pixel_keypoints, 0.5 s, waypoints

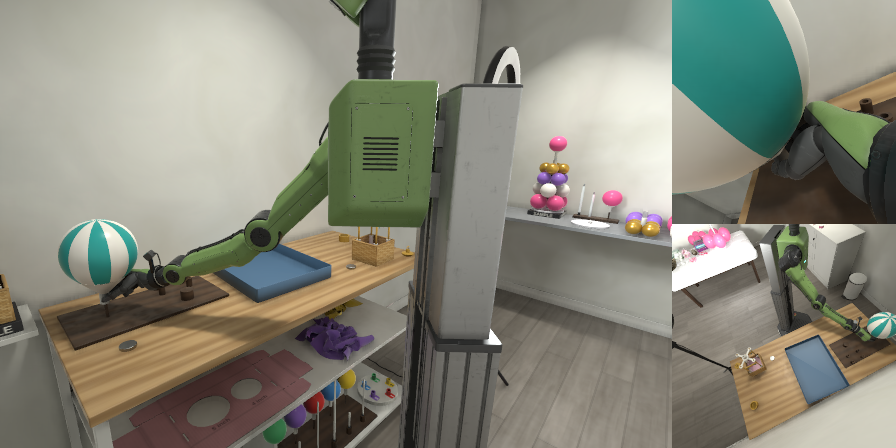R -644 200 981, -76 55 -35, -53 -21 82, 21, tips 15 26 125, 25 62 126, 6 62 126, -10 40 66. Base. Camera 521, 1 -97 -25

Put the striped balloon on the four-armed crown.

R312564498271603506271598490t503530489i496481493m499487493r500500495 B500500500
